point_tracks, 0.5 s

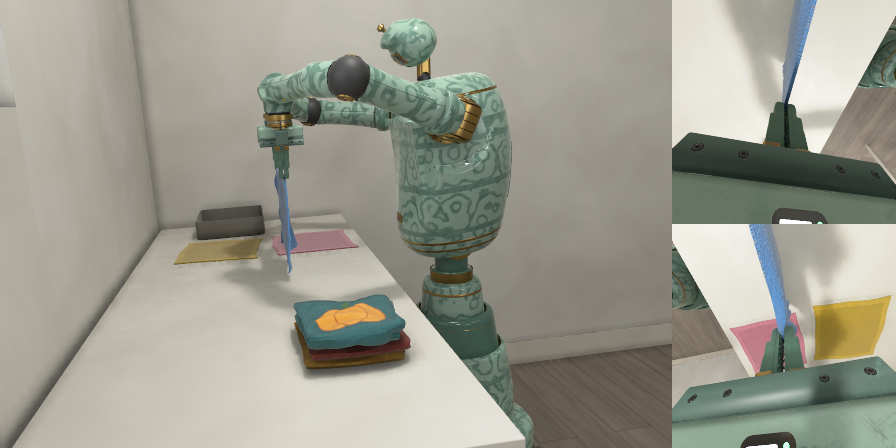R -166 -171 1687, 6 97 23, -99 9 -13, 4. L -135 -129 1487, 6 98 21, 99 -8 13, 3. Base. Camera 1282, -6 -97 -22
0: (274.9, 123.3, 1.659)
1: (282.4, 164.3, 1.689)
2: (274.3, 164.9, 1.686)
10: (279.2, 126.1, 1.461)
11: (287.2, 172.7, 1.488)
12: (278.4, 173.4, 1.485)
base: (0.000, 0.000, 0.000)

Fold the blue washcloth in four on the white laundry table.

0: (259.1, 126.9, 1.652)
1: (266.3, 168.1, 1.682)
2: (259.4, 168.6, 1.680)
10: (261.2, 128.7, 1.456)
11: (270.0, 175.3, 1.483)
12: (260.1, 176.1, 1.480)
